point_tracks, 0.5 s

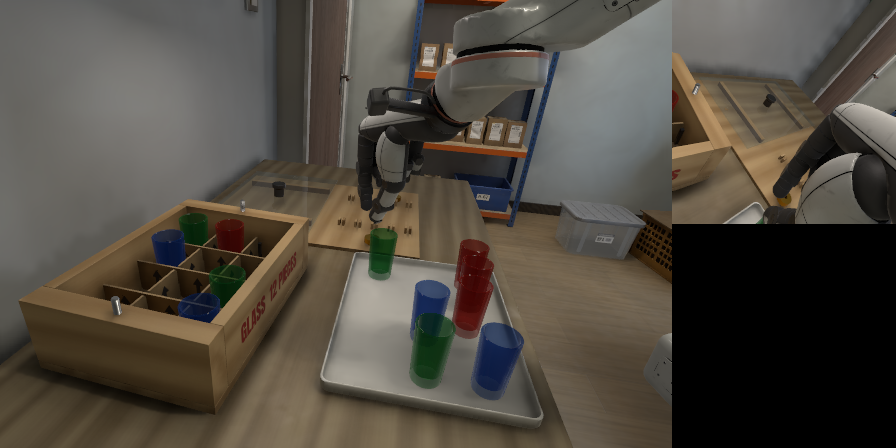R 57 -29 621, -14 81 56, -33 -58 75, 2, tips 21 50 176, 23 83 178, 9 62 105, -14 57 94, -30 55 85. Base. Camera 376, 6 -90 -42
0: (388.2, 131.6, 0.553)
1: (374.3, 207.9, 0.613)
2: (368.7, 200.4, 0.629)
3: (0.021, 0.050, 0.176)
4: (0.023, 0.083, 0.178)
5: (0.009, 0.062, 0.105)
6: (-0.014, 0.057, 0.094)
7: (-0.030, 0.055, 0.085)
base: (0.000, 0.000, 0.000)

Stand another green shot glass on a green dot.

0: (408.7, 149.7, 0.567)
1: (394.8, 223.1, 0.626)
2: (389.1, 215.4, 0.642)
3: (0.021, 0.049, 0.176)
